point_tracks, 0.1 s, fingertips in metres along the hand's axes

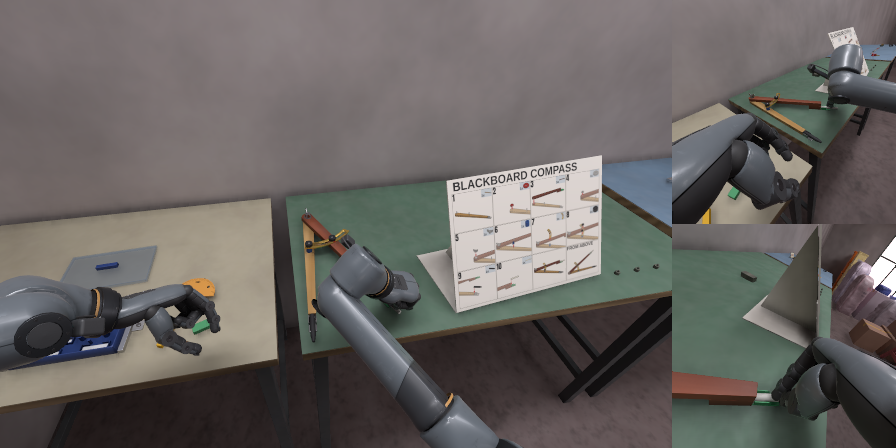R 126 172 717, -6 62 78, 98 -11 17, 0, tips 12 46 121, 23 43 122, 6 44 71, -13 41 64. L -220 183 515, 48 77 42, -34 60 -72, 12, tips 17 -26 124, 25 -66 125, 6 -44 75, -13 -40 66. Base. Head -10 39. Camera 612, 0 -77 -63
0: (402.2, 272.5, 0.623)
1: (386.1, 299.1, 0.715)
2: (394.4, 297.7, 0.719)
3 thumb: (0.012, 0.046, 0.121)
4 index: (0.023, 0.043, 0.122)
5 middle: (0.006, 0.044, 0.071)
6 ring: (-0.013, 0.041, 0.064)
10: (147.9, 284.2, 0.464)
11: (194.5, 343.3, 0.503)
12: (207.1, 326.4, 0.527)
13 thumb: (0.017, -0.026, 0.124)
14 index: (0.025, -0.066, 0.125)
15 middle: (0.006, -0.044, 0.075)
16 ring: (-0.013, -0.040, 0.066)
base: (0.000, 0.000, 0.000)
head: (-0.183, 0.689)

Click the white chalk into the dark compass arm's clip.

0: (401.0, 278.2, 0.638)
1: (385.5, 304.4, 0.729)
2: (393.6, 303.1, 0.733)
3 thumb: (0.018, 0.046, 0.122)
4 index: (0.023, 0.042, 0.122)
10: (149.8, 282.8, 0.468)
11: (195.7, 341.8, 0.506)
12: (208.4, 325.0, 0.530)
13 thumb: (0.017, -0.027, 0.124)
14 index: (0.025, -0.067, 0.125)
head: (-0.182, 0.690)
